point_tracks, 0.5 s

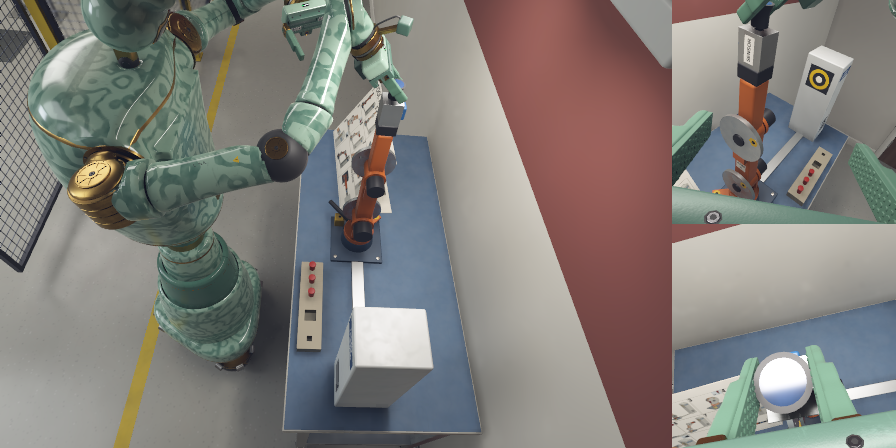R 139 -291 850, 59 45 66, -1 83 -56, 36. L -33 -429 951, 44 89 -15, -87 38 -31, 110. Base. Camera 1147, 9 -56 -82
0: (369.4, 48.0, 0.770)
1: (397.8, 81.5, 0.865)
2: (400.0, 97.8, 0.834)
10: (300.8, 7.5, 0.969)
11: (297.6, 53.5, 0.931)
12: (344.6, 41.0, 0.972)
base: (0.000, 0.000, 0.000)

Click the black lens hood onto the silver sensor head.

0: (368.2, 55.1, 0.782)
1: (396.7, 89.8, 0.873)
2: (398.1, 100.9, 0.851)
10: (300.8, 7.5, 0.969)
11: (297.5, 53.6, 0.931)
12: (344.6, 41.0, 0.972)
